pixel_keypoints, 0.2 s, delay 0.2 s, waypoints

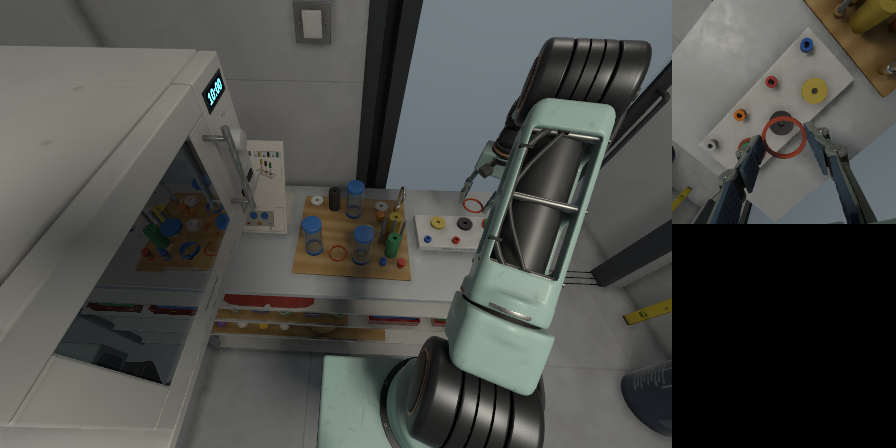R 417 -67 823, -1 62 79, -84 -43 33, 57. Base. Camera 760, 0 -61 -79

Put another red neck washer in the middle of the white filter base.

R651439552644487549623474544 B500500500
